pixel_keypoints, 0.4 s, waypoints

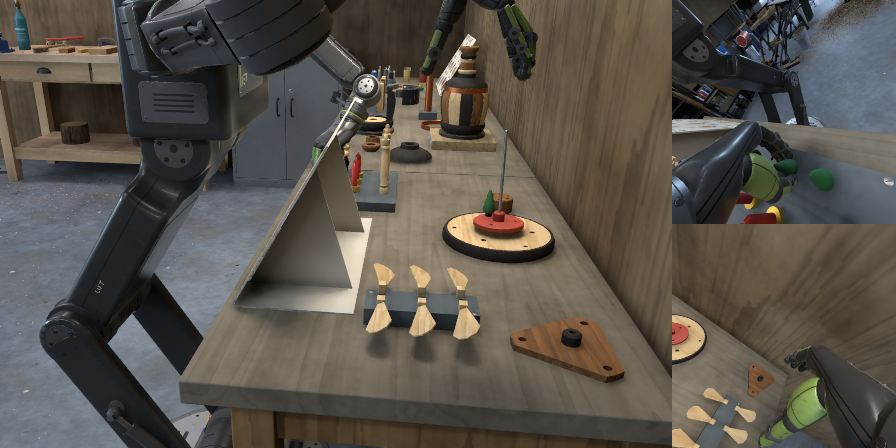R 178 -202 768, -1 93 36, 99 5 -11, 96, tips 15 -12 123, 21 106 124, 4 106 125, -13 107 122, -28 104 102. L -18 -122 1464, -1 93 36, 78 -22 58, 20, tips 15 -27 124, 24 -62 125, 6 -61 125, -10 -40 65, -21 -39 58. Base. Camera 464, 1 -93 -36

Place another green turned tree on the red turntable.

R646127500591264500682268500 L492341495496412492487415498t500495499i500503499m500502499r500500496l500500498 B500500500
